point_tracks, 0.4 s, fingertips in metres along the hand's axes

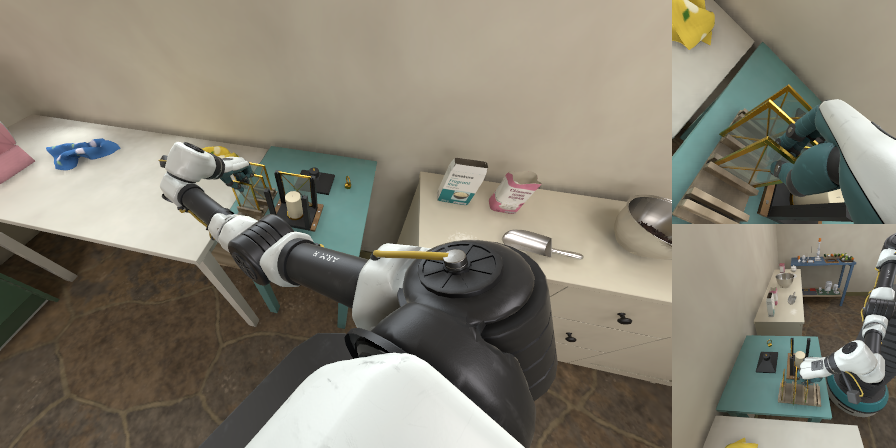R -293 -117 781, 14 57 81, 24 -81 53, 0, tips 15 39 124, 23 51 125, 6 51 124, -10 40 62, -21 40 55. Base. Head -47 51. Camera 674, 1 -62 -79
0: (221.2, 155.0, 0.684)
1: (239.5, 187.8, 0.776)
2: (242.3, 183.1, 0.786)
3 thumb: (0.015, 0.039, 0.124)
4 index: (0.023, 0.051, 0.125)
5 middle: (0.006, 0.051, 0.124)
6 ring: (-0.010, 0.040, 0.062)
7 little: (-0.021, 0.040, 0.055)
base: (0.000, 0.000, 0.000)
head: (-0.812, 0.895)

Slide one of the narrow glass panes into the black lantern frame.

0: (217.0, 145.3, 0.659)
1: (236.4, 180.4, 0.751)
2: (239.3, 175.5, 0.762)
3 thumb: (0.024, 0.089, 0.087)
4 index: (0.016, 0.023, 0.109)
5 middle: (0.004, 0.029, 0.109)
6 ring: (-0.010, 0.041, 0.057)
7 little: (-0.021, 0.040, 0.052)
